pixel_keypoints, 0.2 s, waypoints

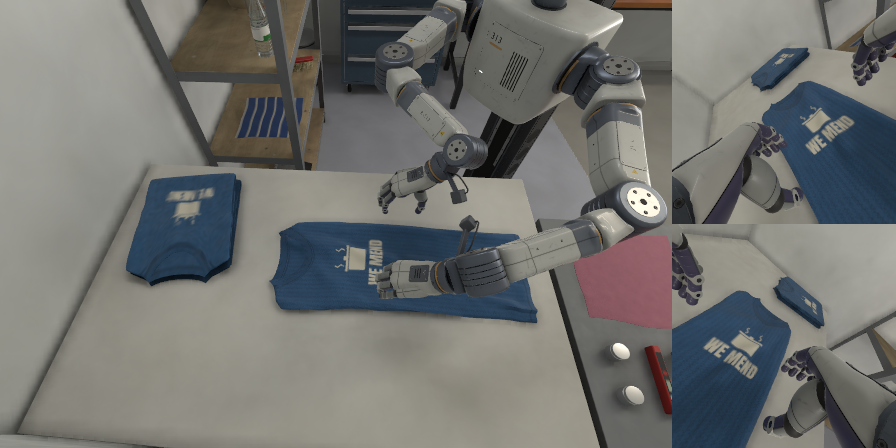R 171 -39 866, 2 54 84, -100 -5 5, 69, tips 15 5 125, 21 89 126, 4 90 125, -13 90 122, -28 90 109. L 155 134 755, 5 44 90, 98 17 -14, 63, tips 15 -11 124, 21 -89 125, 4 -90 125, -12 -89 122, -27 -92 108. Base. Camera 1641, -2 -54 -84

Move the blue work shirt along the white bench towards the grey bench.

R575447543581490540551488536t500505500i500497500m500497500r500499500l500500500 L576574550588602543550591544t499504500i500502500m500503500r500502500l500502501 B500500500
